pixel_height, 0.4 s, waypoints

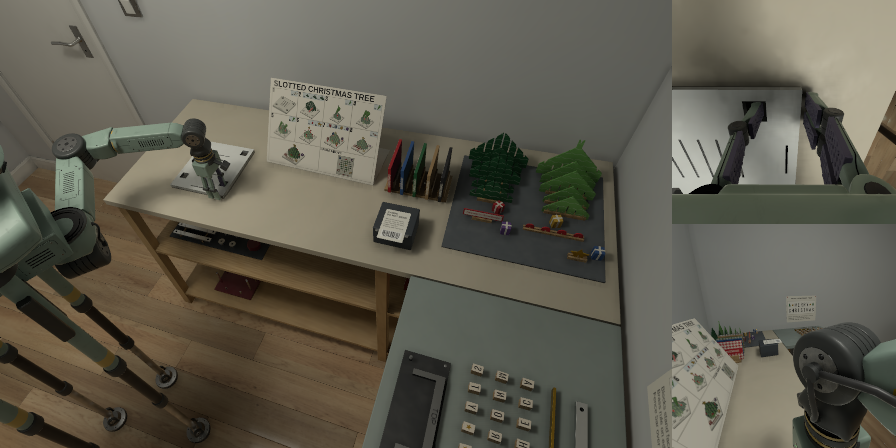R -510 1071 1066, 1 100 0, -33 0 -94, 51. Base. Camera 1097, -7 77 63, 100 9 0

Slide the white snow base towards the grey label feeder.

R217188026500500500480 B500500500
